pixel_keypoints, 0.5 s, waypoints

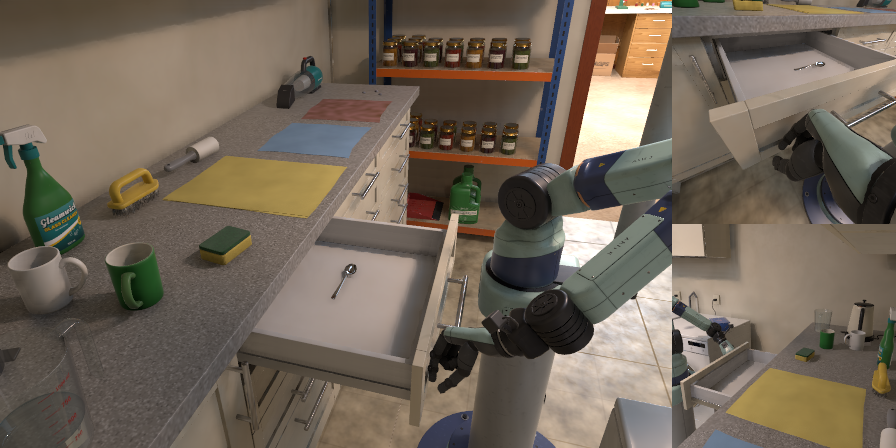R 182 276 851, -46 87 20, -45 -42 79, 4, tips 15 32 124, 16 58 125, 6 43 74, -10 41 66, -21 39 60. Camera 673, -4 -88 -48

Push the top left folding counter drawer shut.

R584634535555722529547707533t500499500i499506501m500500500l500500500
